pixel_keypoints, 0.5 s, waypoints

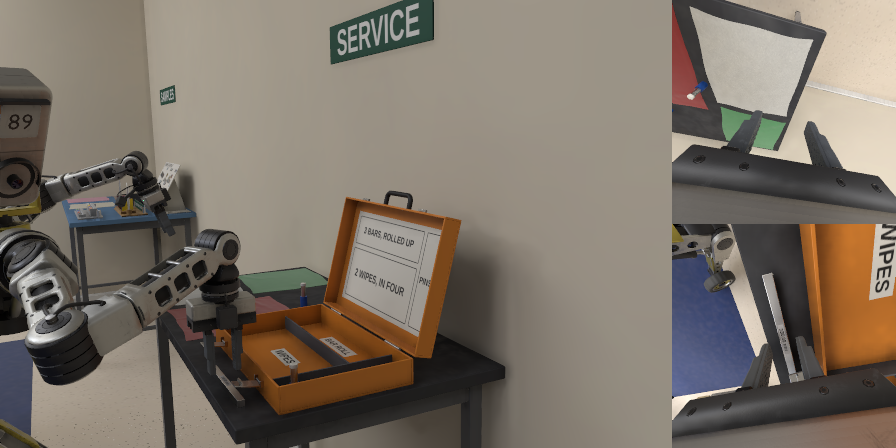R -196 246 1087, 3 99 15, 90 -9 43, 34. L -481 16 1777, 36 88 30, -43 -13 89, 60. Base. Camera 450, -3 -99 -16

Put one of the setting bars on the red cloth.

R385632504376734506402726503 L314451500
